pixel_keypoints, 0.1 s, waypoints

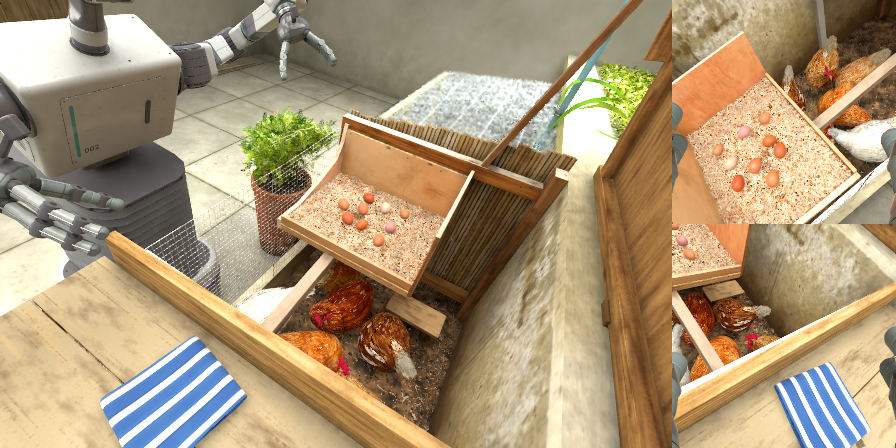R -319 -8 436, 76 38 52, 40 34 -85, 126, tips 0 -75 146, 12 74 147, -12 74 147. L -80 -449 911, 37 93 0, -92 37 -14, 126, tips 0 75 145, 12 -74 147, -12 -74 147. Camera 799, 14 -74 -66

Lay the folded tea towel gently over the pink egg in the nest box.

hold
